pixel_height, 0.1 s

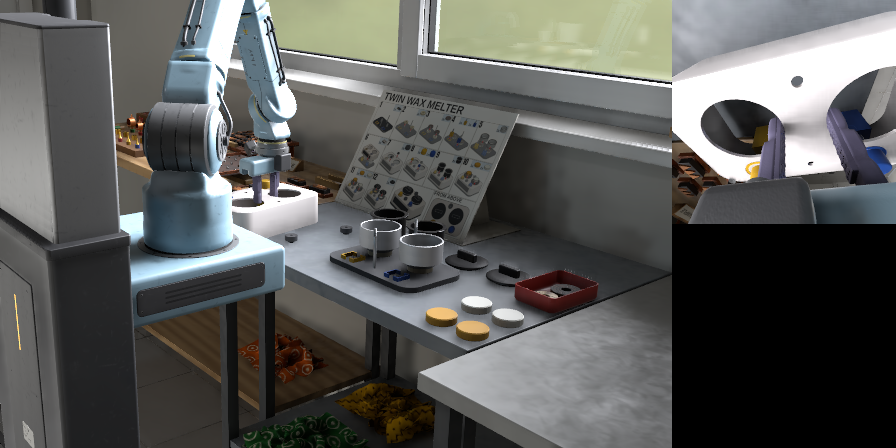R -129 478 1776, 0 100 0, -67 0 -74, 36. Base. Camera 556, 1 29 96, 100 -2 0

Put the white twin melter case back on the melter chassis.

R271174119500500500491 B500500500
